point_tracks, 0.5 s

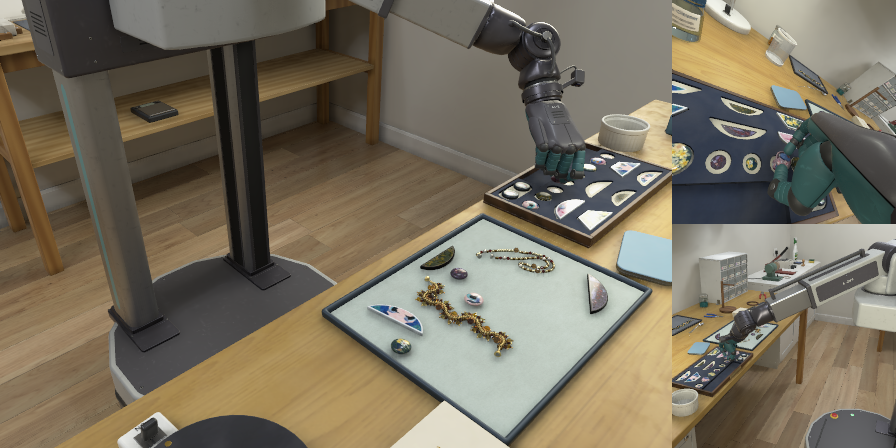R 375 -71 974, 1 86 51, 22 49 -84, 0, tips 18 32 104, 18 63 104, 7 32 71, -8 29 65, -17 31 57. Base. Camera 1234, 0 -85 -53
0: (568.7, 114.0, 0.913)
1: (551.6, 179.0, 0.983)
2: (558.2, 184.1, 0.965)
3: (0.018, 0.032, 0.104)
4: (0.018, 0.063, 0.104)
5: (0.007, 0.032, 0.071)
6: (-0.008, 0.029, 0.065)
7: (-0.017, 0.031, 0.057)
base: (0.000, 0.000, 0.000)

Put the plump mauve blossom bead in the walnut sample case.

0: (568.0, 116.2, 0.914)
1: (551.1, 180.9, 0.984)
2: (557.5, 186.0, 0.967)
3: (0.018, 0.037, 0.101)
4: (0.019, 0.057, 0.102)
6: (-0.008, 0.029, 0.064)
7: (-0.017, 0.031, 0.058)
